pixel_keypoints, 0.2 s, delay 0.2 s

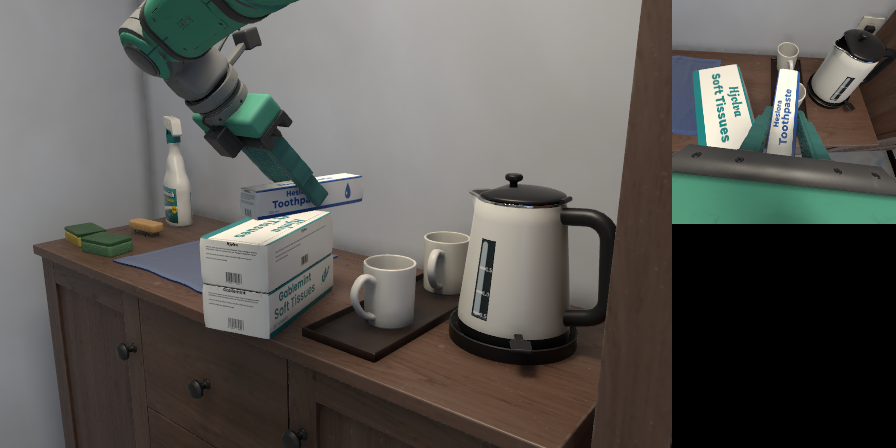R -42 -44 832, 53 59 62, 66 18 -73, 42. Camera 1187, 0 -97 -25

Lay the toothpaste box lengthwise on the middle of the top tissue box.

R401350579425429579455434600
